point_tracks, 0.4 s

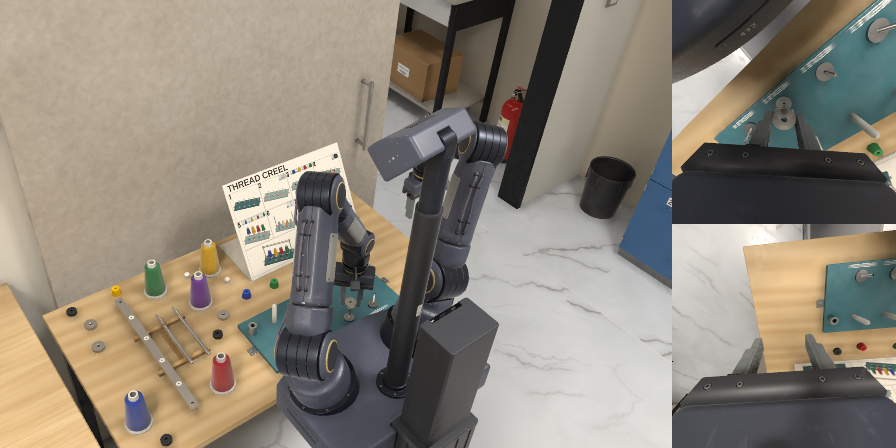R 240 -42 1966, -6 77 64, -78 36 -51, 60. L 41 212 1855, -7 76 64, -99 -12 4, 33. Base. Camera 1436, 7 -76 -64
0: (423.0, 175.4, 1.890)
1: (426.7, 204.0, 1.987)
2: (406.9, 213.5, 1.946)
10: (353.4, 268.2, 1.778)
11: (340.4, 298.3, 1.856)
12: (359.3, 300.7, 1.854)
base: (0.000, 0.000, 0.000)

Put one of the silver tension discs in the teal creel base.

0: (423.0, 175.4, 1.890)
1: (426.8, 203.9, 1.987)
2: (407.0, 213.5, 1.946)
10: (352.9, 273.3, 1.789)
11: (342.5, 303.3, 1.867)
12: (356.3, 305.0, 1.865)
